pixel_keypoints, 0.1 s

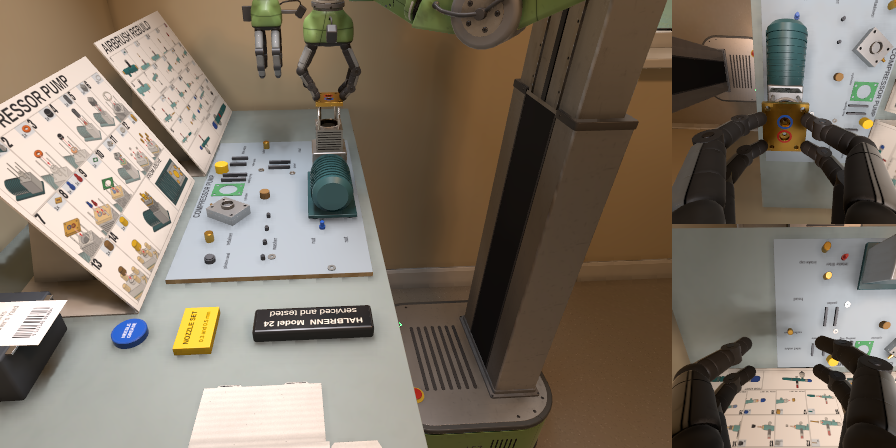R -157 -377 1062, 0 84 55, 7 55 -83, 69, tips 19 -43 146, 18 42 145, -18 42 145, -18 -43 145. L -14 -265 877, 0 82 57, -100 4 -5, 37, tips 18 26 145, 18 -27 146, -18 -27 146, -18 28 146. Base. Camera 1278, 0 -84 -55

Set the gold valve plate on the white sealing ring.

R430184500435259503433274497t500500500i500500500m500499500r500501500 L491211506481308506502307505t500485495i500525491m500526491r500474491 B500500500
